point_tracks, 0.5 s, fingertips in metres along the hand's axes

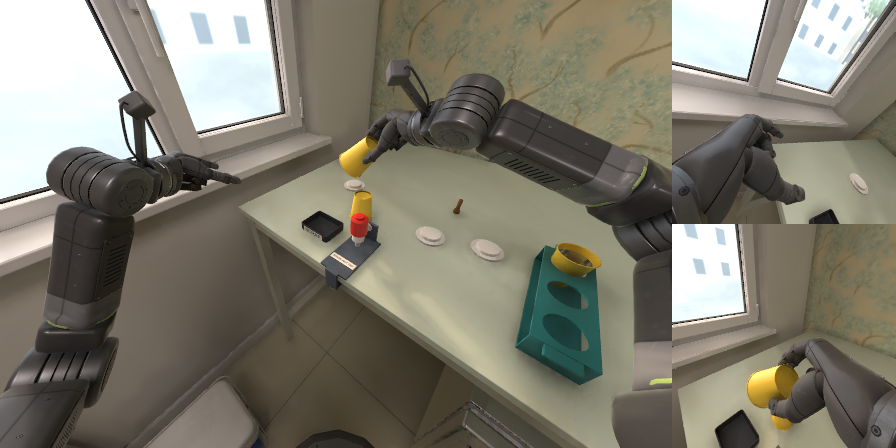R 73 -165 496, -55 37 75, 20 -81 55, 47, tips 15 15 124, 24 77 125, 7 78 125, -10 41 62, -21 40 55. L -248 -113 489, 58 -2 82, 74 43 -52, 56, tips 15 2 124, 15 -95 126, 6 -43 75, -10 -40 66, -21 -39 59. Base. Head -8 38. Camera 1429, 0 -77 -63
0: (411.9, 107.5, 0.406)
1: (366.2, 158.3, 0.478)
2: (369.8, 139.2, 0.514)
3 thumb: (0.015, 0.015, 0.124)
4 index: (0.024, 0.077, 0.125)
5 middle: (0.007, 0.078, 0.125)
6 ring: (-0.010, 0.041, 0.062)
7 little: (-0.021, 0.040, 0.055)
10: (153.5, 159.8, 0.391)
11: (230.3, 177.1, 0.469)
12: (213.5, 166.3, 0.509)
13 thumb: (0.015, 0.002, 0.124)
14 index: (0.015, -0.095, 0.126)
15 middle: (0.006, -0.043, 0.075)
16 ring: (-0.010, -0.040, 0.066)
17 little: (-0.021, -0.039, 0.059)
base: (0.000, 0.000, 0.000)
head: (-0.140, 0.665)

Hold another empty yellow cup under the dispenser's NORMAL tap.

0: (413.8, 107.6, 0.403)
1: (366.6, 155.1, 0.478)
2: (369.9, 140.2, 0.506)
3 thumb: (0.015, 0.019, 0.124)
4 index: (0.024, 0.076, 0.125)
5 middle: (0.007, 0.076, 0.125)
10: (153.8, 159.8, 0.392)
11: (230.5, 177.1, 0.470)
12: (213.6, 166.3, 0.509)
14 index: (0.015, -0.096, 0.125)
17 little: (-0.022, -0.039, 0.059)
head: (-0.139, 0.665)
